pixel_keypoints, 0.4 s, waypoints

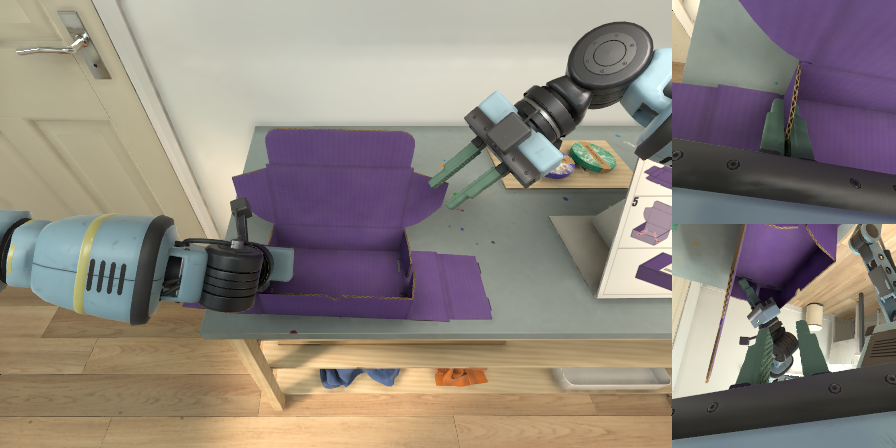R 149 -45 445, -69 60 39, 51 80 -33, 26. L -115 52 614, 7 -6 100, 99 8 -7, 2. Base. Head 0 50. Camera 526, 0 -65 -76

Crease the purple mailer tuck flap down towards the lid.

R711354539608384506621423475 L418560505445543504431540504
